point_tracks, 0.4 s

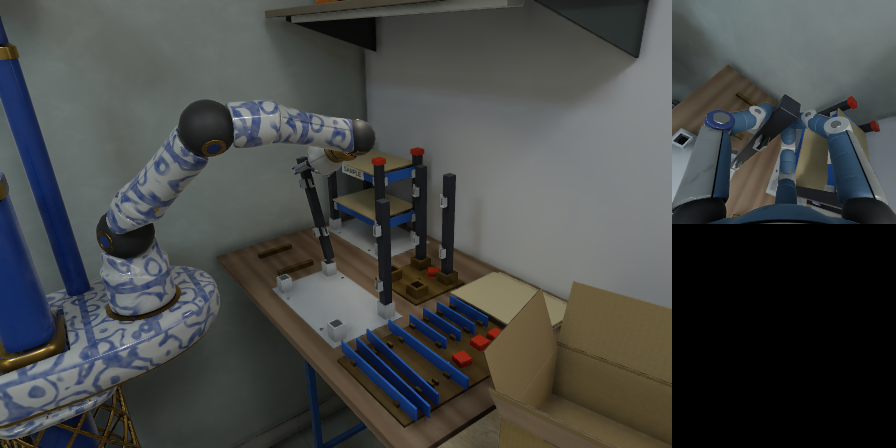R -75 -149 1219, -49 13 86, 76 -43 49, 14, tips 0 -22 146, 5 11 142, -6 10 141. Base. Camera 649, -7 -92 -40
0: (327.7, 152.9, 1.115)
1: (300.4, 167.4, 1.210)
2: (310.8, 162.5, 1.227)
3: (0.000, -0.022, 0.146)
4: (0.005, 0.011, 0.142)
5: (-0.006, 0.010, 0.141)
base: (0.000, 0.000, 0.000)

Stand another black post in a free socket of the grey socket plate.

0: (328.1, 155.3, 1.115)
1: (302.4, 169.1, 1.214)
2: (311.8, 164.6, 1.228)
3: (0.000, 0.008, 0.129)
4: (-0.013, -0.011, 0.123)
5: (0.011, -0.010, 0.124)
